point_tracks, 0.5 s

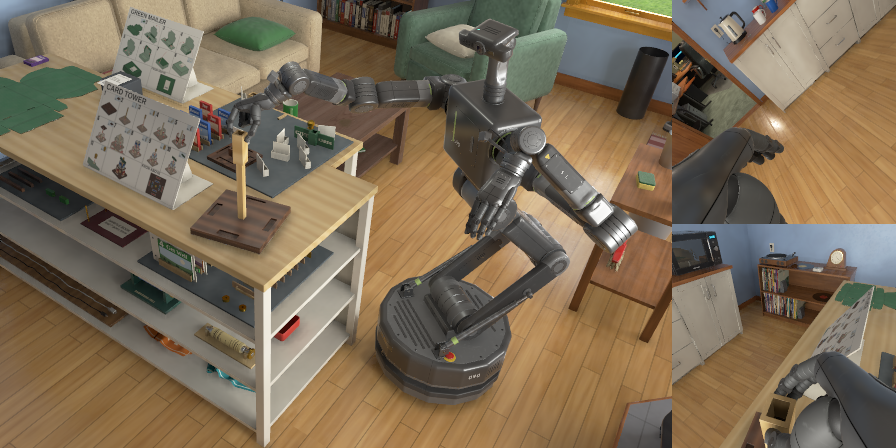R -271 -249 1740, -27 96 4, -93 -27 25, 27, tips 15 25 124, 23 67 125, 6 67 125, -10 43 56, -22 42 51. L 363 -8 1526, -7 79 61, 66 -42 62, 96, tips 15 12 123, 21 -106 124, 4 -106 125, -13 -107 122, -28 -104 102. Base. Camera 1183, 7 -79 -60
0: (250.2, 93.8, 1.735)
1: (246.4, 137.0, 1.734)
2: (231.5, 133.0, 1.746)
3: (0.015, 0.025, 0.124)
4: (0.023, 0.067, 0.125)
5: (0.006, 0.067, 0.125)
6: (-0.010, 0.043, 0.056)
7: (-0.022, 0.042, 0.051)
10: (492.3, 179.3, 1.453)
11: (493.1, 210.2, 1.562)
12: (469.1, 229.8, 1.490)
13: (0.015, 0.012, 0.123)
14: (0.021, -0.106, 0.124)
15: (0.004, -0.106, 0.125)
16: (-0.013, -0.107, 0.122)
17: (-0.028, -0.104, 0.102)
base: (0.000, 0.000, 0.000)

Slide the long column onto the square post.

0: (250.8, 126.8, 1.798)
1: (245.1, 167.9, 1.799)
2: (235.1, 165.1, 1.807)
3: (0.015, 0.037, 0.122)
4: (0.022, 0.060, 0.123)
5: (0.006, 0.061, 0.123)
10: (492.4, 179.2, 1.453)
11: (493.1, 210.2, 1.562)
12: (469.2, 229.7, 1.489)
